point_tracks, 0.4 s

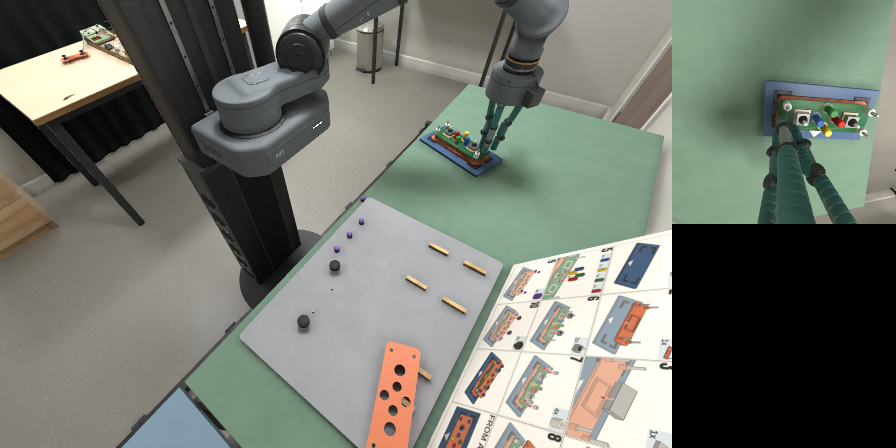R 404 -210 803, 6 63 78, -99 -6 12, 19. Base. Camera 572, -5 -62 -78
0: (504.0, 101.7, 0.709)
1: (494.6, 144.2, 0.801)
2: (479.2, 143.8, 0.805)
base: (0.000, 0.000, 0.000)

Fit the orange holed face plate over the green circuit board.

0: (506.7, 95.0, 0.695)
1: (496.9, 139.1, 0.786)
2: (481.1, 138.7, 0.791)
